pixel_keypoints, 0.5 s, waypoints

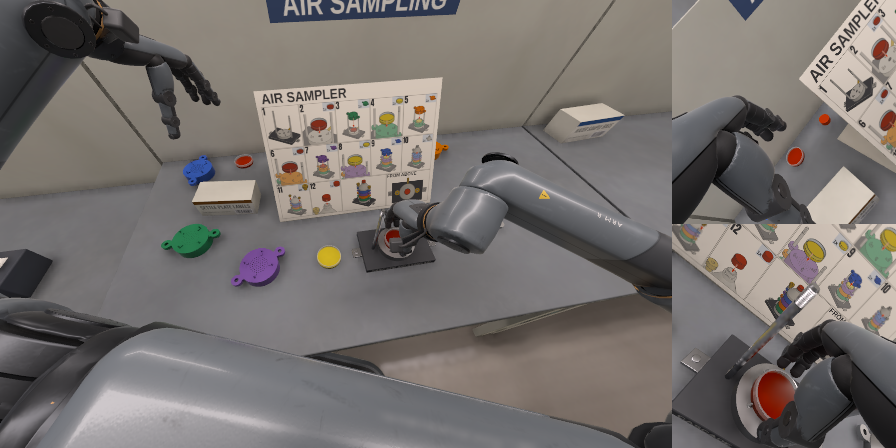R 144 29 519, 1 58 82, -16 -80 57, 61, tips 17 8 124, 27 85 125, 6 86 125, -13 42 57. L -268 -207 419, 0 58 82, -21 80 -57, 96, tips 17 13 122, 29 -106 123, 6 -107 125, -18 -107 121. Base. Camera 497, 0 -58 -81

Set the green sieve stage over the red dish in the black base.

R612329091597473135571401222t500479498i502521498m500521499r500498509 L314211499338360499373311500 B500500500
